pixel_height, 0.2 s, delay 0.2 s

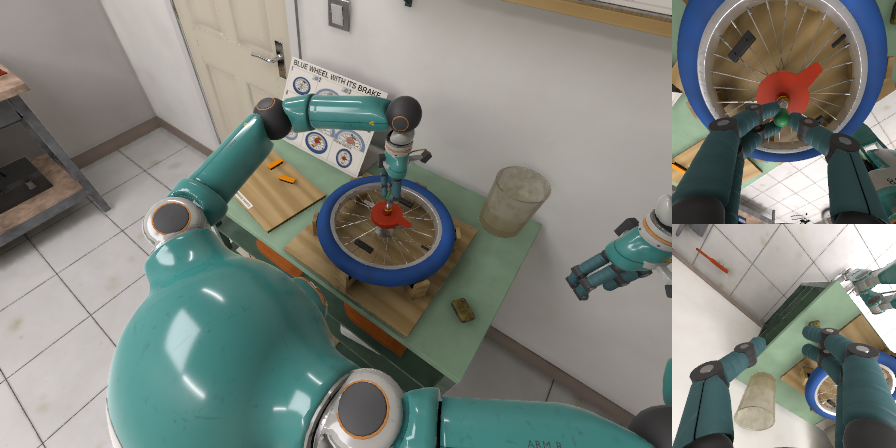R 455 516 273, 0 100 -1, -99 0 -14, 40, tips 0 -29 146, 12 28 147, -12 28 147. L 139 615 590, 1 100 0, 11 0 -99, 7, tips 0 12 145, 12 -12 147, -12 -10 146. Base. Camera 820, 0 78 63, 100 0 0

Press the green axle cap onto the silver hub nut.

R595285304500500500501t500500500i500501500m500501500 L389196195500500500493t500487494i500512496m500509496 B500500500
